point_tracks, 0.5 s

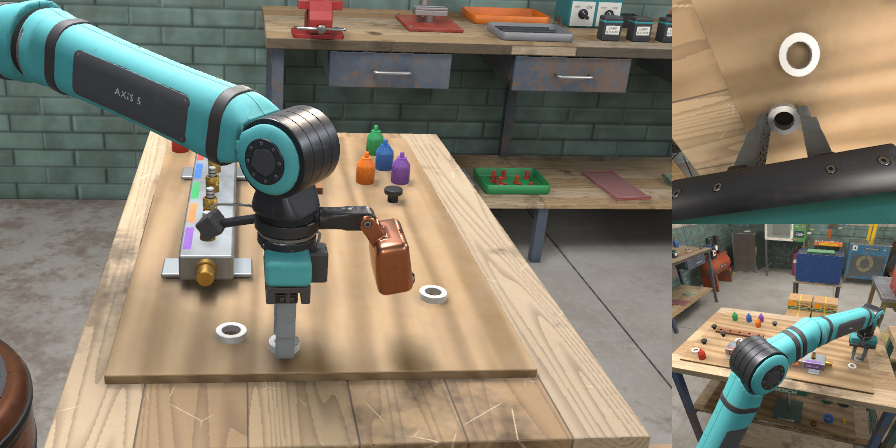R -60 129 952, -5 92 39, -10 -40 91, 34. Camera 525, 5 -92 -40
0: (285.7, 240.7, 0.904)
1: (284.1, 348.8, 0.927)
2: (281.8, 324.3, 0.976)

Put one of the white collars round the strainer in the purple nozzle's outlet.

0: (263.7, 178.6, 0.928)
1: (262.6, 284.3, 0.953)
2: (261.6, 265.7, 0.997)
